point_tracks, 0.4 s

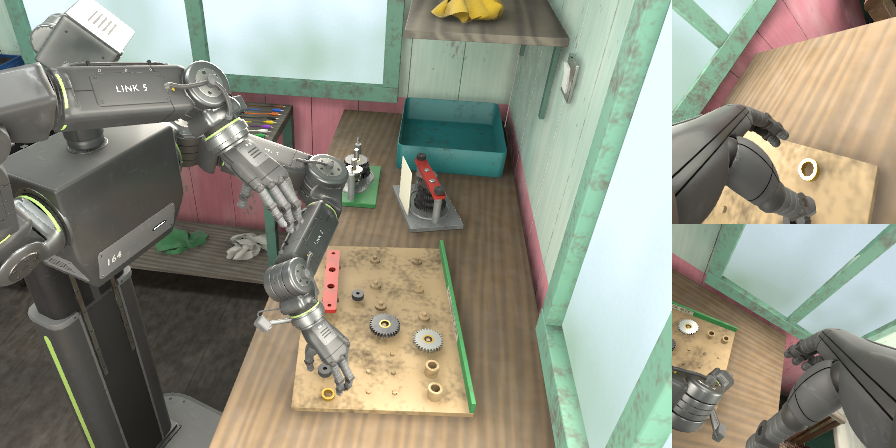R -102 -20 839, -1 82 57, 89 27 -37, 81, tips 13 -10 103, 18 89 104, 3 90 105, -11 90 102, -24 88 86. L -19 285 1022, -1 82 58, -77 -37 52, 64, tips 12 -1 104, 20 -78 105, 6 -77 105, -8 -34 55, -18 -33 50. Base. Camera 883, 0 -82 -57
0: (262.8, 138.8, 0.770)
1: (241.1, 201.6, 0.858)
2: (296.6, 218.8, 0.820)
3: (0.013, -0.010, 0.103)
4: (0.018, 0.089, 0.104)
5: (0.003, 0.090, 0.105)
6: (-0.011, 0.090, 0.102)
7: (-0.024, 0.088, 0.086)
10: (324.6, 330.8, 0.953)
11: (308.1, 364.5, 1.044)
12: (342.3, 387.9, 1.001)
13: (0.012, -0.001, 0.104)
14: (0.020, -0.078, 0.105)
15: (0.006, -0.077, 0.105)
16: (-0.008, -0.034, 0.055)
17: (-0.018, -0.033, 0.050)
base: (0.000, 0.000, 0.000)

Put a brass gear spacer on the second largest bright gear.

0: (263.0, 138.6, 0.771)
1: (241.3, 201.4, 0.859)
2: (296.7, 218.5, 0.821)
10: (325.1, 332.2, 0.951)
11: (308.5, 366.1, 1.042)
12: (342.9, 389.7, 0.998)
13: (0.012, -0.001, 0.105)
14: (0.020, -0.079, 0.105)
15: (0.006, -0.078, 0.105)
17: (-0.018, -0.033, 0.049)
